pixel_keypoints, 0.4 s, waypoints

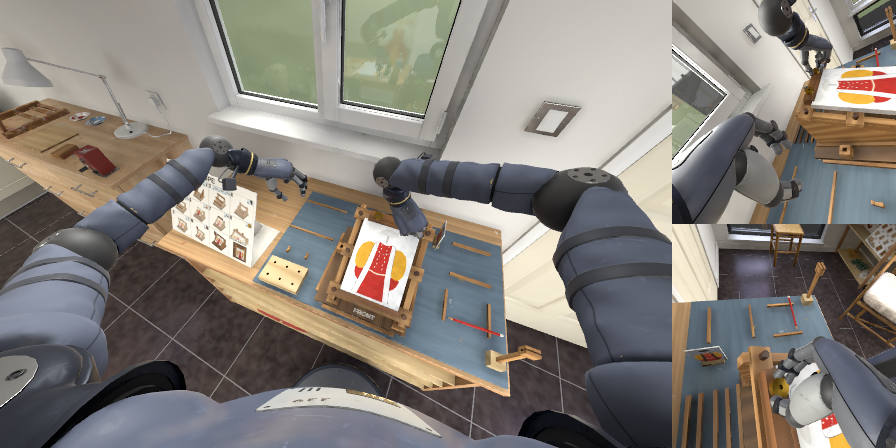R 225 1 677, 17 24 95, 55 78 -30, 19, tips 14 29 124, 24 63 125, 7 63 124, -10 40 60, -21 40 54. L -129 -89 667, 26 54 80, -94 33 7, 40, tips 15 -19 125, 24 -74 126, 6 -75 125, -10 -40 66, -21 -39 59. Base. Head 6 52. Camera 1559, 0 -61 -79

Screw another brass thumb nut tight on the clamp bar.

R581482500574494495572505505t503514496i499492497m499495498r500501497l500501497 L437409500449458499465450501t501500500i500500500r500500499l500500499 B500500500
